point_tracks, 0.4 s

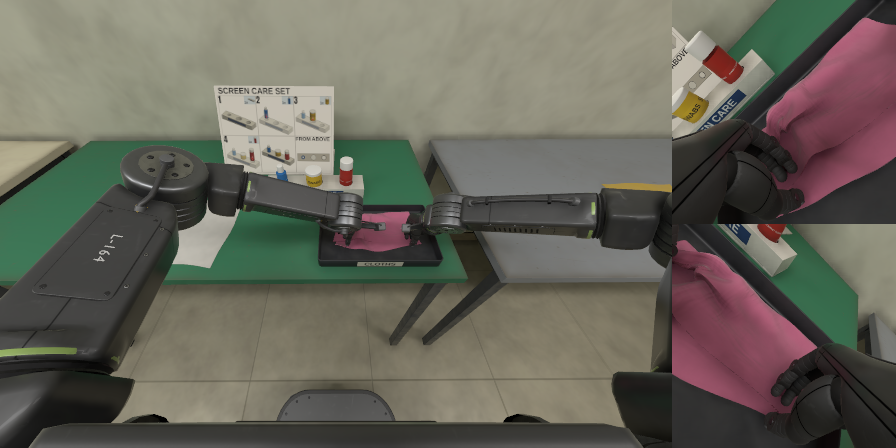R 216 45 645, -1 74 67, 0 -67 74, 15, tips 13 26 104, 20 54 106, 5 53 105, -8 34 56, -18 33 50. L 33 43 646, 0 74 67, 0 67 -74, 15, tips 13 -26 105, 20 -53 105, 5 -53 105, -8 -34 55, -18 -33 50. Base. Head 0 49. Camera 535, 0 -66 -75
0: (420.9, 205.7, 0.564)
1: (411.4, 243.2, 0.632)
2: (408.4, 234.5, 0.658)
3: (0.013, 0.026, 0.104)
4: (0.020, 0.054, 0.106)
5: (0.005, 0.053, 0.105)
6: (-0.008, 0.034, 0.056)
7: (-0.018, 0.033, 0.050)
10: (347.9, 204.8, 0.566)
11: (346.7, 242.4, 0.633)
12: (346.2, 233.8, 0.659)
13: (0.013, -0.026, 0.105)
14: (0.020, -0.053, 0.105)
15: (0.005, -0.053, 0.105)
16: (-0.008, -0.034, 0.055)
17: (-0.018, -0.033, 0.050)
base: (0.000, 0.000, 0.000)
head: (0.000, 0.849)

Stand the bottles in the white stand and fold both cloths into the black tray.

0: (422.0, 207.4, 0.561)
1: (412.4, 244.8, 0.629)
2: (409.5, 236.3, 0.654)
3: (0.013, 0.026, 0.105)
4: (0.020, 0.052, 0.106)
10: (350.0, 209.8, 0.555)
11: (348.5, 247.6, 0.622)
12: (348.0, 238.6, 0.648)
17: (-0.017, -0.033, 0.050)
